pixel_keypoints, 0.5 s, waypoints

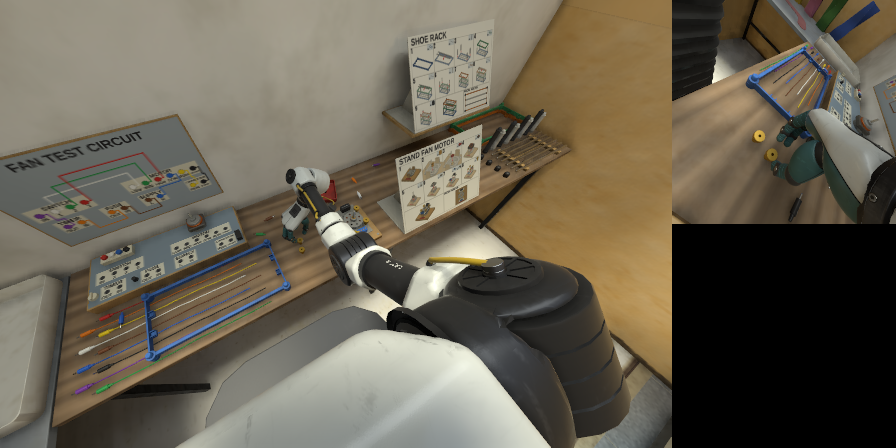R -136 41 820, 0 58 82, -77 52 -37, 30, tips 15 24 124, 24 69 125, 7 69 126, -10 40 66, -21 39 60. Base. Head -29 55. Camera 1553, 0 -57 -82

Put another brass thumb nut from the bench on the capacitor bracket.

R459494534468517527460526532t500500500i500500500m500500500r500500500l501500500 B500500500
